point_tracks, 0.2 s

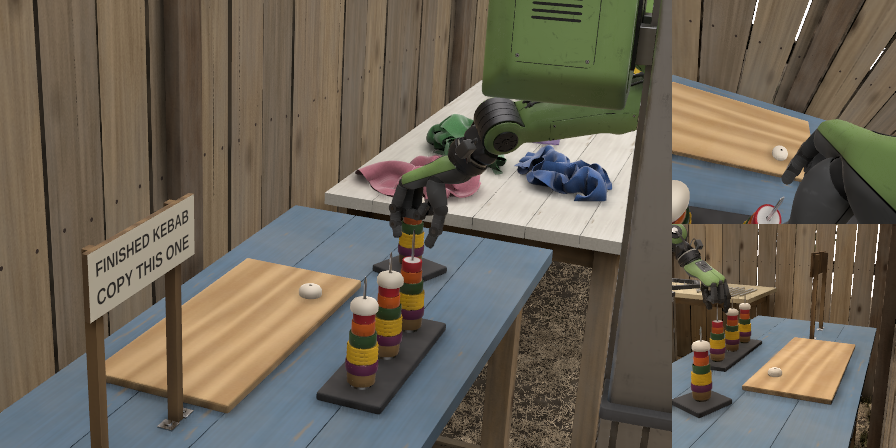R 123 16 1764, -17 97 19, -77 -25 59, 29, tips 15 17 124, 15 78 126, 6 43 74, -10 40 66. Base. Camera 802, 3 -94 -35
0: (426.8, 158.6, 1.741)
1: (425.6, 237.1, 1.750)
2: (400.5, 229.3, 1.778)
3: (0.015, 0.017, 0.124)
4: (0.015, 0.078, 0.126)
5: (0.006, 0.043, 0.074)
6: (-0.010, 0.040, 0.066)
base: (0.000, 0.000, 0.000)

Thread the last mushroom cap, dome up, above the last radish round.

0: (421.1, 136.2, 1.736)
1: (418.9, 215.0, 1.745)
2: (394.4, 207.0, 1.775)
3: (0.015, 0.016, 0.124)
4: (0.015, 0.077, 0.126)
6: (-0.010, 0.040, 0.065)
